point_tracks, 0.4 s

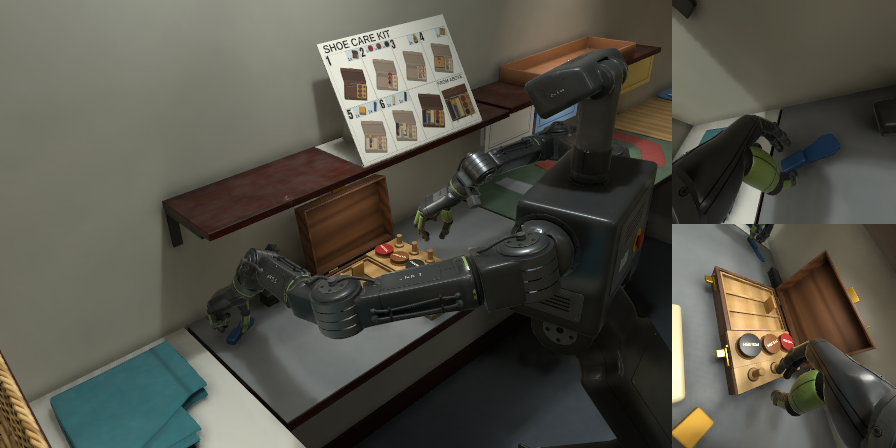R 256 28 1581, 9 78 62, -99 1 13, 24, tips 15 27 125, 24 66 126, 7 66 126, -10 40 66, -21 39 60. L -241 240 1417, 7 87 48, 95 9 -29, 36, tips 15 -22 125, 24 -72 125, 6 -72 126, -10 -40 66, -21 -39 60. Base. Camera 913, -6 -87 -48
0: (434.0, 196.4, 1.507)
1: (441.8, 233.6, 1.578)
2: (424.9, 233.7, 1.584)
3: (0.015, 0.027, 0.125)
4: (0.024, 0.066, 0.126)
5: (0.007, 0.066, 0.126)
6: (-0.010, 0.040, 0.066)
7: (-0.021, 0.039, 0.060)
10: (223.9, 283.5, 1.359)
11: (242.7, 327.5, 1.409)
12: (221.1, 324.3, 1.425)
13: (0.015, -0.022, 0.125)
14: (0.024, -0.072, 0.125)
15: (0.006, -0.072, 0.126)
16: (-0.010, -0.040, 0.066)
17: (-0.021, -0.039, 0.060)
base: (0.000, 0.000, 0.000)

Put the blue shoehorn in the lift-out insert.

0: (434.0, 196.5, 1.507)
1: (441.8, 233.6, 1.578)
2: (424.9, 233.7, 1.584)
3: (0.015, 0.028, 0.125)
5: (0.007, 0.067, 0.125)
6: (-0.010, 0.041, 0.066)
7: (-0.021, 0.039, 0.059)
10: (225.3, 284.2, 1.366)
11: (244.0, 328.0, 1.416)
12: (222.4, 324.7, 1.432)
15: (0.006, -0.073, 0.126)
16: (-0.010, -0.040, 0.065)
17: (-0.022, -0.039, 0.059)
